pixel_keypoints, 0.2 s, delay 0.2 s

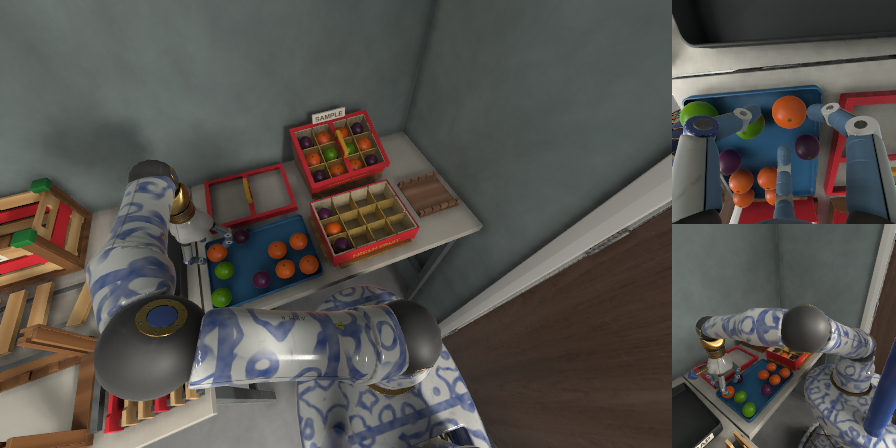R -330 61 681, 0 56 83, 23 -81 54, 61, tips 0 -38 146, 33 19 146, -33 19 146. Base. Head -16 56. Camera 671, 0 -56 -83

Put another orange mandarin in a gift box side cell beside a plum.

R360500550371558541387516544t500500500i500500500m500500500 B500500500
